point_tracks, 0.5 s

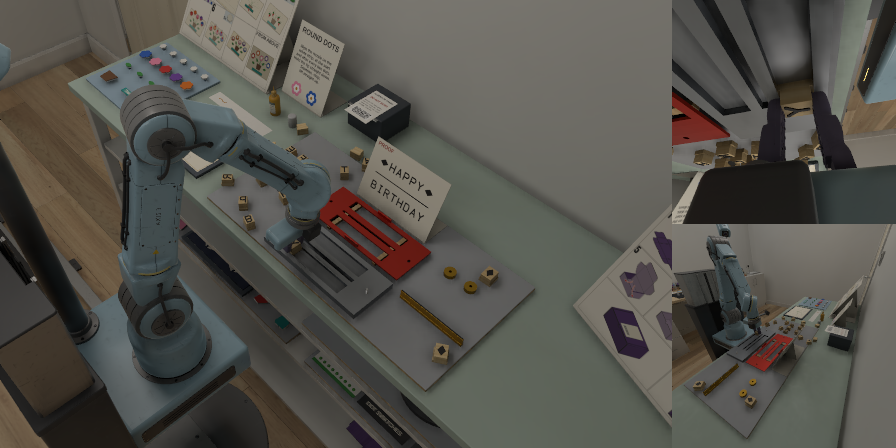R -82 34 1381, -15 55 82, -73 50 -47, 23. Camera 1087, 0 -67 -74
0: (302.9, 206.7, 1.282)
1: (304.1, 233.8, 1.391)
2: (288.9, 244.0, 1.371)

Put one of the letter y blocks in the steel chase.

0: (302.9, 206.7, 1.283)
1: (306.7, 232.1, 1.395)
2: (286.2, 245.8, 1.368)
